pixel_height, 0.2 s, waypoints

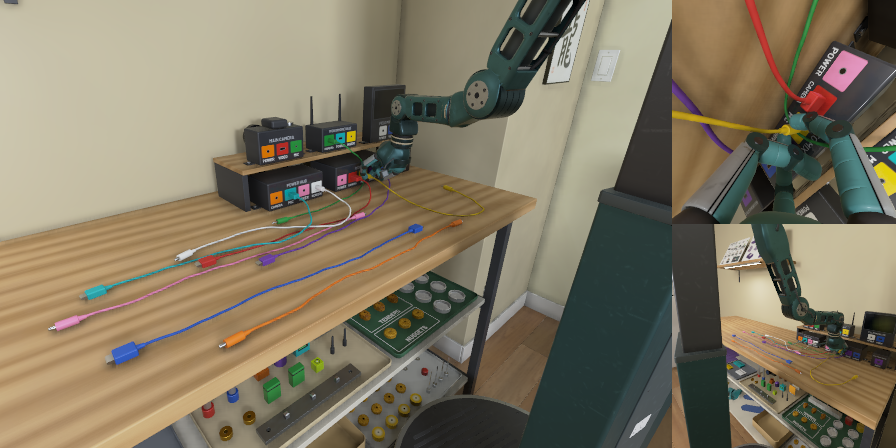R 108 337 1071, -47 71 52, -48 -71 52, 25, tips 0 30 106, 15 8 152, -14 8 152. Base. Camera 370, 0 42 91, 100 -1 0

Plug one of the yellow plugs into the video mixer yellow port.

R370176033500501500482t500500501i479488486m521488487 B500500500
